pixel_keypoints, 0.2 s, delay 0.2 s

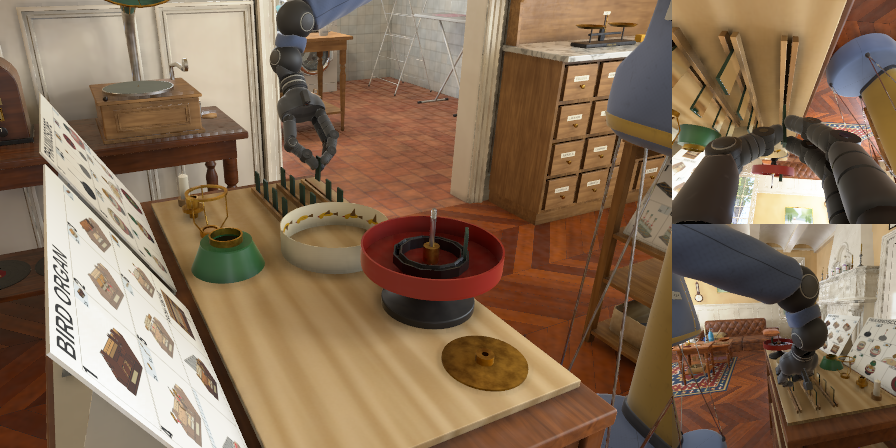R -43 -144 1265, 29 92 -26, 90 -17 40, 0, tips 0 -10 176, 15 10 177, -15 10 177. Camera 493, 0 -91 -42

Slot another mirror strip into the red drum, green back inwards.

R479312440490385437498384437t500528484i500477488m500478489
